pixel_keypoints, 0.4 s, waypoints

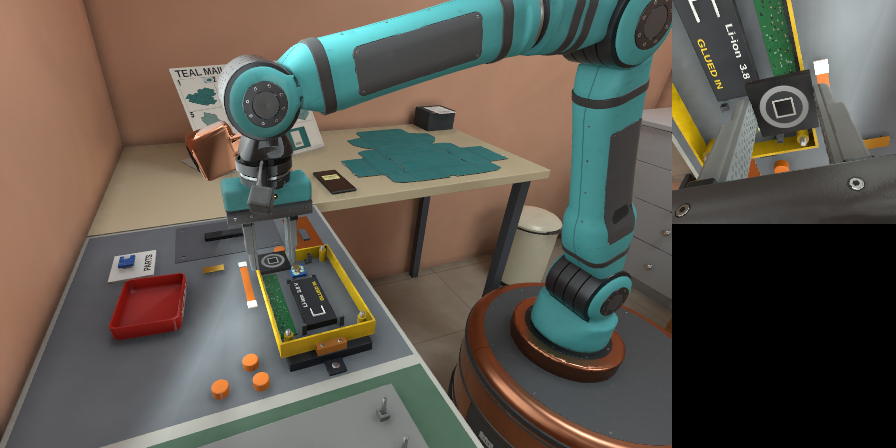R -92 47 537, -1 87 50, -94 16 -30, 43. Base. Camera 395, 2 -87 -49

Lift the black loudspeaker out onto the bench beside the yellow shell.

R387522397420630406379644409 B500500500
